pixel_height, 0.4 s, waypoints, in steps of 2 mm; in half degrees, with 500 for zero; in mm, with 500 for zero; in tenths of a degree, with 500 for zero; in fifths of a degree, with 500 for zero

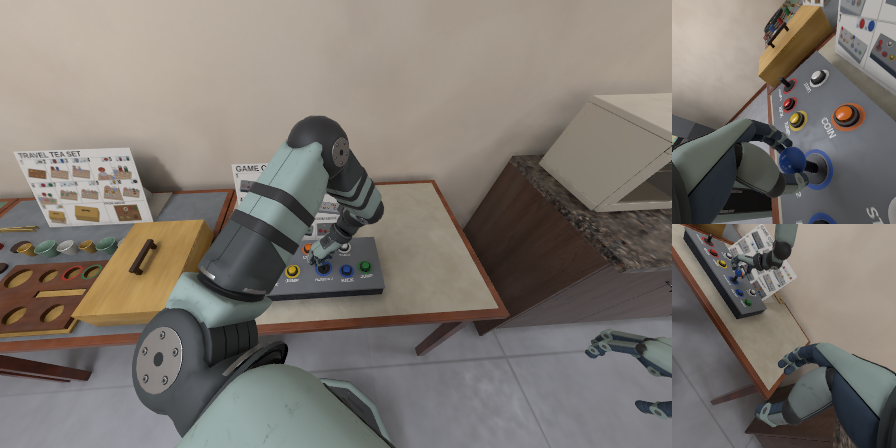R 407 387 44, 0 100 0, -24 0 97, 53, tips 13 6 105, 20 72 105, 5 72 105, -8 34 55. L -43 601 374, -1 100 1, 92 0 40, 37, tips 13 -15 105, 20 -64 106, 6 -64 105, -8 -34 55. Base. Head 36 49. Camera 1519, 0 76 65, 100 0 0

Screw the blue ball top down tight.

R619376566500500500500t500500500i500500500m500500500r500500500 L322258460500534499478t500495500i500507500m500506500r500500500
